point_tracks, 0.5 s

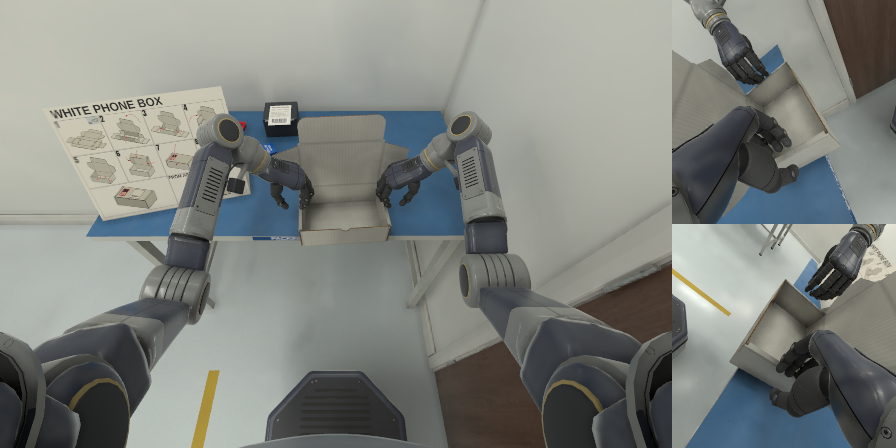R 156 -57 722, -3 56 83, -100 2 -5, 22, tips 15 27 124, 21 63 125, 4 65 124, -13 68 122, -28 70 109. L -107 -50 693, 0 57 82, -99 9 -6, 26, tips 15 -27 124, 21 -67 125, 4 -68 125, -13 -68 122, -28 -70 109. Base. Head 0 55. Camera 1445, 0 -58 -82
0: (405.0, 168.2, 0.623)
1: (402.0, 201.1, 0.723)
2: (386.1, 201.4, 0.721)
3: (0.015, 0.027, 0.124)
4: (0.021, 0.063, 0.125)
5: (0.004, 0.065, 0.124)
6: (-0.013, 0.068, 0.122)
7: (-0.028, 0.070, 0.109)
10: (285.6, 168.4, 0.595)
11: (283.7, 204.2, 0.692)
12: (301.8, 202.6, 0.695)
13: (0.015, -0.027, 0.124)
14: (0.021, -0.067, 0.125)
15: (0.004, -0.068, 0.125)
16: (-0.013, -0.068, 0.122)
17: (-0.028, -0.070, 0.109)
base: (0.000, 0.000, 0.000)
head: (-0.001, 0.959)

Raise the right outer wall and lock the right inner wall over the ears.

0: (403.0, 165.6, 0.620)
1: (404.7, 199.5, 0.718)
2: (382.6, 200.1, 0.717)
4: (0.021, 0.083, 0.127)
5: (0.003, 0.077, 0.130)
6: (-0.013, 0.068, 0.121)
10: (286.1, 170.2, 0.605)
11: (284.0, 205.3, 0.701)
12: (301.9, 203.8, 0.704)
13: (0.015, -0.026, 0.124)
16: (-0.013, -0.068, 0.121)
base: (0.000, 0.000, 0.001)
